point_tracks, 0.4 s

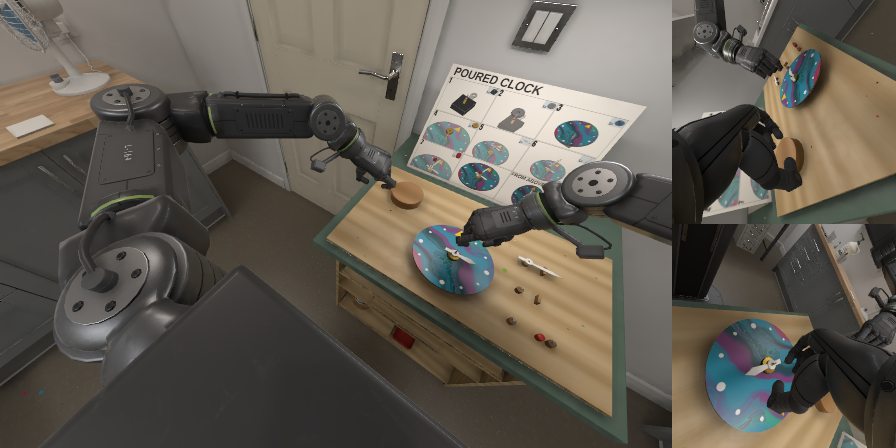R 294 45 478, 7 46 88, -100 1 8, 15, tips 14 20 91, 14 59 91, 5 36 61, -8 34 54, -18 33 48. L 96 -94 546, 19 35 92, -89 -32 31, 18, tips 14 -18 90, 14 -61 91, 5 -37 62, -8 -34 55, -18 -33 50. Base. Camera 504, 0 -59 -80
0: (506.8, 216.9, 0.372)
1: (481.5, 244.2, 0.477)
2: (464.1, 244.2, 0.479)
3: (0.014, 0.020, 0.091)
4: (0.014, 0.059, 0.091)
5: (0.005, 0.036, 0.061)
6: (-0.008, 0.034, 0.054)
7: (-0.018, 0.033, 0.048)
10: (372.3, 152.8, 0.436)
11: (367.0, 182.2, 0.552)
12: (381.9, 186.4, 0.540)
13: (0.014, -0.018, 0.090)
14: (0.014, -0.061, 0.091)
15: (0.005, -0.037, 0.062)
16: (-0.008, -0.034, 0.055)
17: (-0.018, -0.033, 0.050)
base: (0.000, 0.000, 0.000)

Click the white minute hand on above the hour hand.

0: (534.7, 225.1, 0.358)
1: (502.9, 248.6, 0.464)
2: (485.5, 239.1, 0.475)
3: (0.014, 0.019, 0.090)
5: (0.005, 0.036, 0.062)
6: (-0.008, 0.034, 0.055)
7: (-0.018, 0.033, 0.050)
10: (372.1, 152.8, 0.436)
11: (366.9, 182.2, 0.552)
12: (381.6, 186.4, 0.540)
15: (0.006, -0.037, 0.062)
16: (-0.008, -0.033, 0.055)
17: (-0.017, -0.033, 0.050)
